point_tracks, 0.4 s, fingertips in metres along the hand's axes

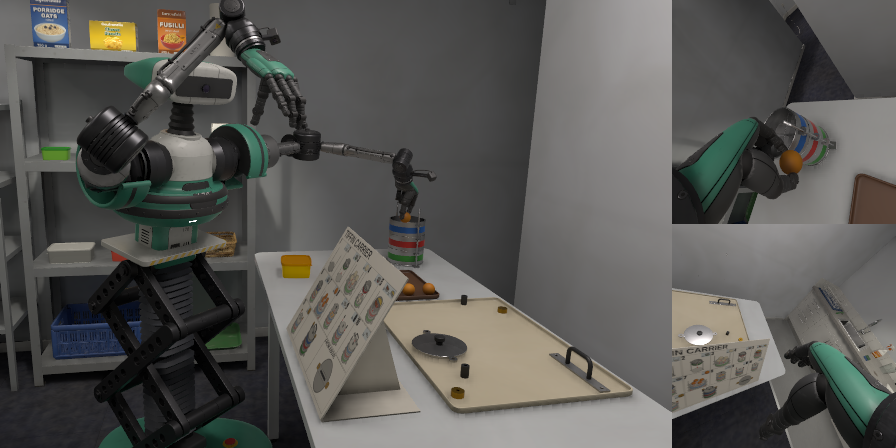R -113 -199 1073, -3 98 21, 82 15 -55, 96, tips 15 -12 123, 21 106 124, 4 106 125, -13 107 122, -28 104 102. L 238 -33 1908, -19 94 29, -48 17 -86, 19, tips 15 -21 125, 15 -68 125, 7 -44 67, -10 -41 59, -22 -41 54. Base. Camera 1312, 3 -98 -21
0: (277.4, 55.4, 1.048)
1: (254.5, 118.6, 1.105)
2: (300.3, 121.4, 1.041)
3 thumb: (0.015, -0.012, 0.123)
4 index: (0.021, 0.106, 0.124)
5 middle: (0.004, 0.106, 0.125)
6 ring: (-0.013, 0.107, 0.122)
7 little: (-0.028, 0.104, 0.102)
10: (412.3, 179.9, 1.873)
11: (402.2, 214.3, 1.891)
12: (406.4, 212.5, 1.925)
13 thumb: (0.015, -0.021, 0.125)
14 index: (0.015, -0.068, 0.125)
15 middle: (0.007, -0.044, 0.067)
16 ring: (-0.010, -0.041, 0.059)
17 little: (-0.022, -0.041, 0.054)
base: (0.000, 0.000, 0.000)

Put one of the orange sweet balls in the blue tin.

0: (277.6, 55.5, 1.048)
1: (254.6, 118.7, 1.105)
2: (300.5, 121.5, 1.041)
10: (407.1, 165.9, 1.960)
11: (398.4, 198.8, 1.982)
12: (400.2, 197.8, 2.004)
13 thumb: (0.015, -0.028, 0.124)
14 index: (0.016, -0.063, 0.124)
16 ring: (-0.010, -0.041, 0.060)
17 little: (-0.021, -0.040, 0.055)
